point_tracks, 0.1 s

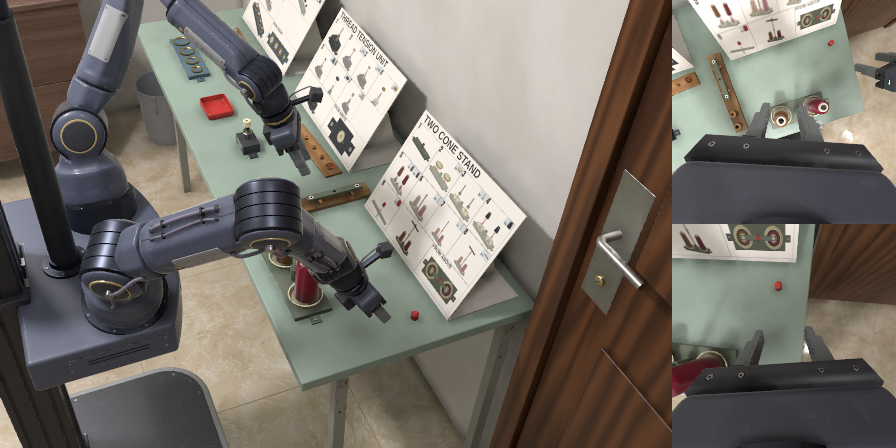R 80 169 1569, 38 46 80, 55 58 -60, 59. L -67 -130 1621, 36 68 64, 2 68 -73, 40. Base. Camera 1302, 4 -74 -67
0: (352.5, 281.6, 1.473)
1: (363.0, 292.9, 1.593)
2: (385.1, 317.7, 1.545)
10: (280.4, 118.2, 1.545)
11: (303.2, 170.4, 1.599)
12: (303.6, 152.9, 1.643)
base: (0.000, 0.000, 0.000)

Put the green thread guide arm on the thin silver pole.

0: (352.7, 281.7, 1.473)
1: (363.2, 293.0, 1.593)
2: (385.2, 317.8, 1.545)
10: (286.7, 121.2, 1.597)
11: (310.7, 170.1, 1.654)
12: (309.0, 153.2, 1.698)
